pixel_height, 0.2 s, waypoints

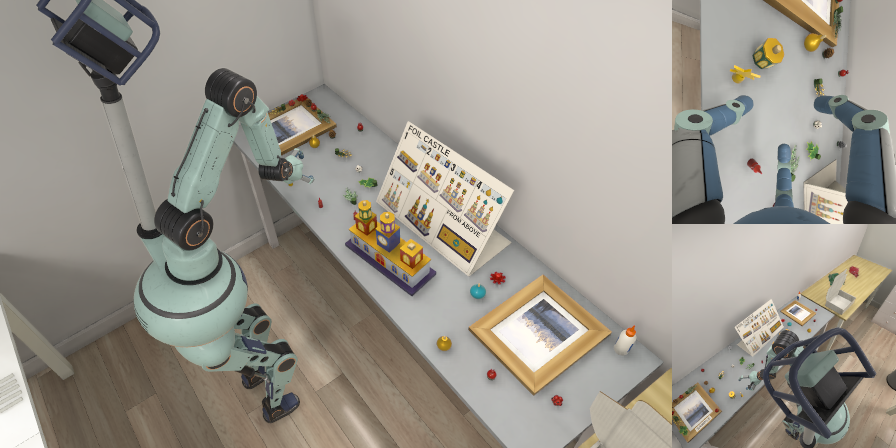R -269 1359 1440, 19 70 69, 92 -37 12, 78, tips 0 -47 146, 40 23 146, -40 24 146. Base. Camera 1474, -8 75 65, 99 10 0

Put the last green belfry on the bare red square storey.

R294166099498482501501t500499500i500500500m500500500 B500500500
